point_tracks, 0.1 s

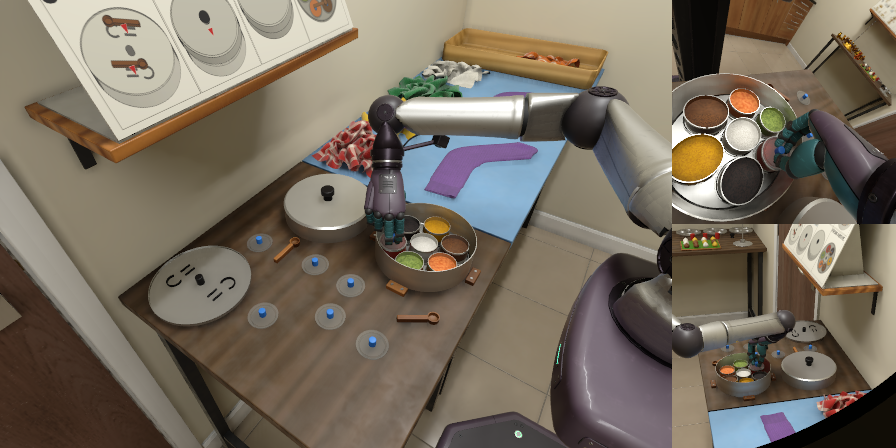R 117 22 817, 6 74 67, -9 68 -73, 7, tips 15 36 124, 24 59 125, 6 57 125, -10 43 56, -22 42 51. Base. Camera 1465, -3 -74 -67
0: (394.0, 186.9, 0.736)
1: (391.7, 229.0, 0.827)
2: (391.8, 238.1, 0.807)
3: (0.015, 0.036, 0.124)
4: (0.024, 0.059, 0.125)
5: (0.006, 0.057, 0.125)
6: (-0.010, 0.043, 0.056)
7: (-0.022, 0.042, 0.051)
base: (0.000, 0.000, 0.000)

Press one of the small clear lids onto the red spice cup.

0: (394.3, 179.6, 0.725)
1: (391.8, 220.7, 0.821)
2: (392.0, 234.8, 0.790)
3: (0.015, 0.028, 0.124)
4: (0.024, 0.067, 0.125)
5: (0.006, 0.066, 0.125)
6: (-0.010, 0.041, 0.058)
7: (-0.021, 0.040, 0.054)
